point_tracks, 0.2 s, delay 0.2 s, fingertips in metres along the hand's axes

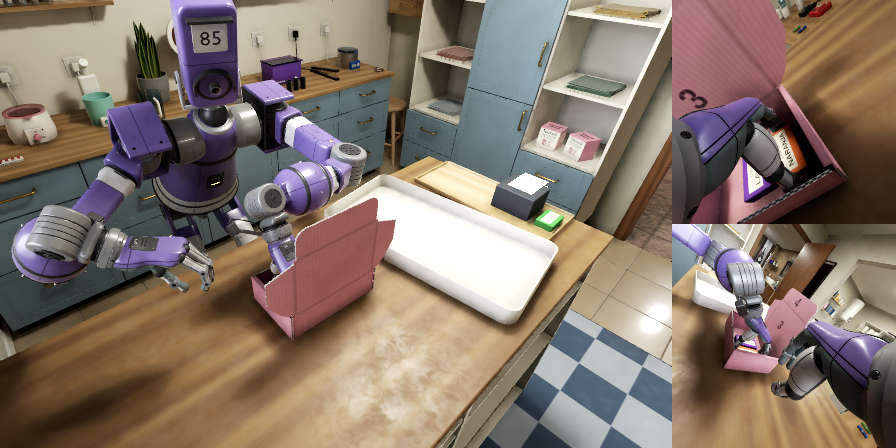R -261 105 725, 35 71 61, 92 -38 -7, 30, tips 15 25 124, 21 69 125, 4 69 126, -12 70 121. L -102 164 882, -2 80 60, -62 -48 62, 87, tips 15 3 124, 21 -96 125, 4 -100 125, -13 -98 122. Base. Camera 685, 3 -80 -60
0: (151.9, 234.6, 0.652)
1: (181.0, 285.1, 0.727)
2: (205.2, 275.0, 0.723)
3 thumb: (0.015, 0.025, 0.124)
4 index: (0.021, 0.069, 0.125)
5 middle: (0.004, 0.069, 0.126)
6 ring: (-0.012, 0.070, 0.121)
10: (286.5, 256.0, 0.810)
11: (276.6, 282.8, 0.915)
12: (302.8, 311.1, 0.849)
13 thumb: (0.015, 0.003, 0.124)
14 index: (0.021, -0.096, 0.125)
15 middle: (0.004, -0.100, 0.125)
16 ring: (-0.013, -0.098, 0.122)
base: (0.000, 0.000, 0.000)

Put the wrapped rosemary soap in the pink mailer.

0: (151.8, 234.5, 0.652)
1: (180.9, 284.9, 0.727)
2: (205.0, 274.8, 0.723)
5 middle: (0.004, 0.070, 0.126)
6 ring: (-0.012, 0.071, 0.121)
10: (285.4, 218.8, 0.781)
11: (275.4, 250.7, 0.886)
12: (302.2, 277.8, 0.819)
13 thumb: (0.015, 0.004, 0.124)
14 index: (0.021, -0.097, 0.125)
15 middle: (0.004, -0.098, 0.125)
